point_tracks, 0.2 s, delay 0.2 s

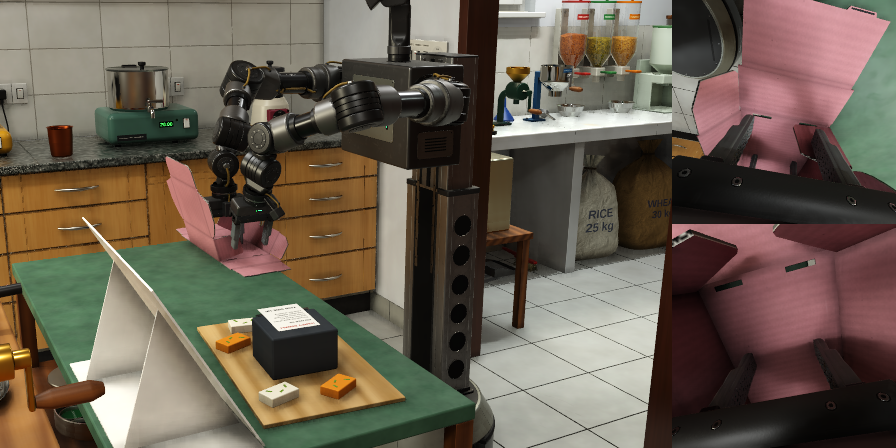R -290 45 2161, 0 97 25, 88 -12 47, 70. L -212 43 2033, -18 83 53, -88 11 -47, 70. Base. Camera 618, 0 -97 -26
0: (223.3, 195.7, 2.130)
1: (208.4, 242.5, 2.140)
2: (240.6, 238.1, 2.182)
10: (255.1, 199.3, 1.970)
11: (232.0, 242.7, 2.012)
12: (265.7, 238.2, 2.054)
base: (0.000, 0.000, 0.000)

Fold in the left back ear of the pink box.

0: (223.3, 198.7, 2.133)
1: (208.5, 245.4, 2.142)
2: (240.8, 240.8, 2.185)
10: (246.0, 198.6, 1.994)
11: (223.5, 241.4, 2.037)
12: (257.0, 237.0, 2.079)
